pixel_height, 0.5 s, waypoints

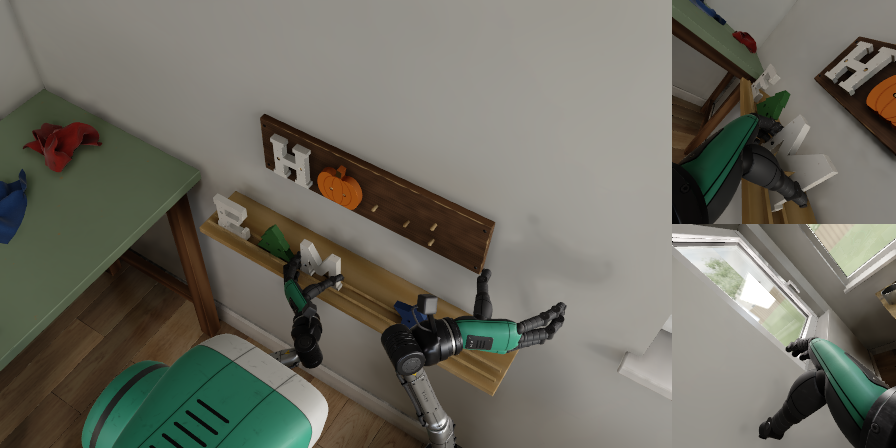R 295 975 633, 58 7 81, 81 -6 -58, 96, tips 15 -18 120, 21 111 121, 4 111 123, -13 111 119, -28 109 99. L -48 1373 960, 53 11 84, 84 0 -54, 96, tips 15 11 123, 21 -102 125, 4 -102 125, -13 -102 121, -28 -96 106. Base. Camera 1428, 0 78 62, 100 0 0

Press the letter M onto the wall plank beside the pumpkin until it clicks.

R522291453t500500500i500500500m500500500r500500500l499501500 L317261078500500500487t500479504i500511503m500504500r500503501l500500500 B500500500
